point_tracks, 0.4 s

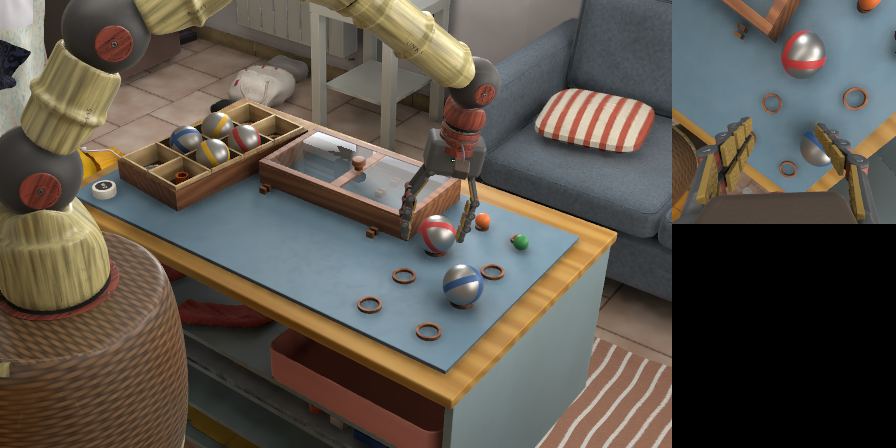R 168 8 1683, -18 83 53, 98 14 11, 85. Base. Camera 1045, 0 -84 -54
0: (449.1, 167.9, 1.619)
1: (402.9, 223.4, 1.677)
2: (462.1, 231.7, 1.689)
base: (0.000, 0.000, 0.000)

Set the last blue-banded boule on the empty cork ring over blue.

0: (487.3, 193.8, 1.585)
1: (439.2, 250.0, 1.643)
2: (499.5, 257.9, 1.654)
